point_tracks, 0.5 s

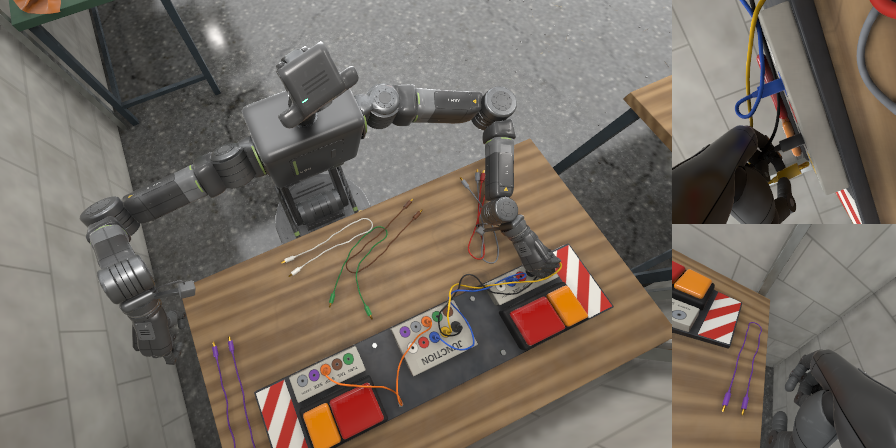R -356 259 708, 4 31 95, 2 95 -31, 15, tips 17 26 107, 17 68 108, 6 43 74, -10 40 66, -22 39 59. L 612 113 859, 94 24 23, 14 -92 37, 0, tips 17 -38 106, 18 -59 108, 7 -45 63, -10 -44 56, -22 -42 50. Base. Camera 1781, -4 -31 -95
0: (149.7, 336.9, 0.593)
1: (182.4, 326.5, 0.713)
2: (180.4, 342.4, 0.702)
3: (0.017, 0.026, 0.107)
4: (0.017, 0.068, 0.108)
5: (0.006, 0.043, 0.074)
6: (-0.010, 0.040, 0.066)
7: (-0.022, 0.039, 0.059)
10: (518.2, 253.9, 0.831)
11: (552.1, 259.7, 0.862)
12: (552.9, 266.6, 0.855)
13: (0.017, -0.038, 0.106)
14: (0.018, -0.059, 0.108)
15: (0.007, -0.045, 0.063)
16: (-0.010, -0.044, 0.056)
17: (-0.022, -0.042, 0.050)
base: (0.000, 0.000, 0.000)

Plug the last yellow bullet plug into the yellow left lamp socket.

0: (149.5, 336.6, 0.594)
1: (182.2, 326.4, 0.713)
2: (180.2, 342.3, 0.702)
3: (0.017, 0.025, 0.107)
7: (-0.021, 0.039, 0.059)
10: (515.9, 254.9, 0.838)
11: (549.7, 260.7, 0.869)
12: (550.5, 267.5, 0.862)
13: (0.022, -0.065, 0.085)
14: (0.025, -0.032, 0.087)
15: (0.006, -0.045, 0.062)
16: (-0.010, -0.044, 0.055)
17: (-0.022, -0.042, 0.051)
